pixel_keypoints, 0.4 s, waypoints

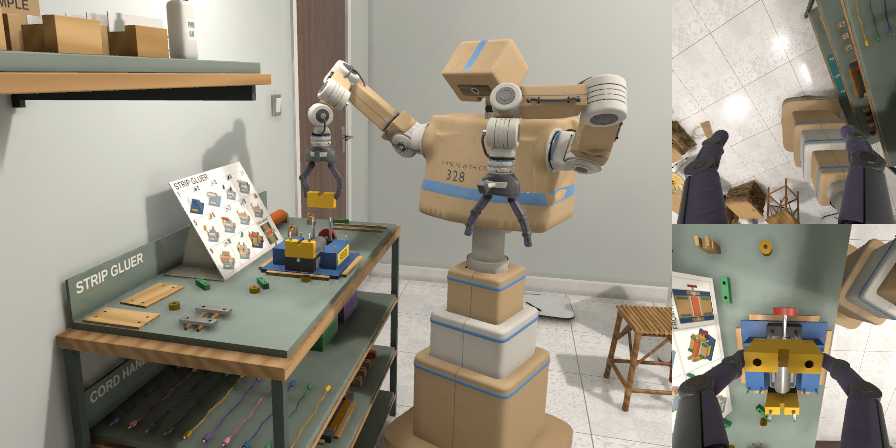R -43 -91 1792, 1 97 25, 95 7 -30, 77, tips 0 -48 146, 0 46 147. L 373 26 1370, 1 97 24, -74 -15 65, 126, tips 0 75 146, 0 -74 147. Base. Camera 1354, -1 -97 -24

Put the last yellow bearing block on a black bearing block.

R484418504472476502498478506t500526496i500464492 L662439499631508500689524500 B500500500
